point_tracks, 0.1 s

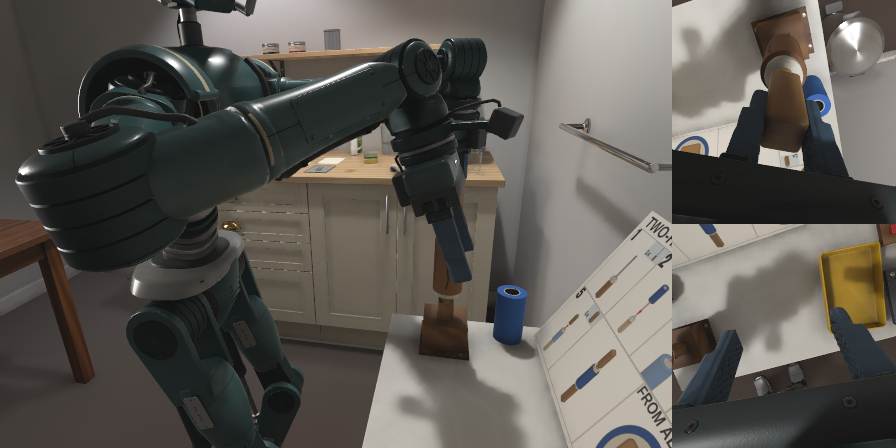R 145 36 475, 36 91 21, -32 33 -89, 72. L 200 -56 703, 4 94 34, 68 -27 68, 27. Base. Camera 1291, -4 -94 -34
0: (428.6, 156.1, 0.450)
1: (462.2, 239.6, 0.516)
2: (458.5, 271.8, 0.434)
10: (456.3, 118.0, 0.662)
11: (458.5, 187.3, 0.719)
12: (445.1, 193.3, 0.687)
base: (0.000, 0.000, 0.000)

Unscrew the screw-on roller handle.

0: (428.5, 155.9, 0.450)
1: (462.1, 239.5, 0.516)
2: (458.4, 271.7, 0.434)
10: (456.2, 117.5, 0.662)
11: (451.7, 186.8, 0.721)
12: (452.1, 192.8, 0.685)
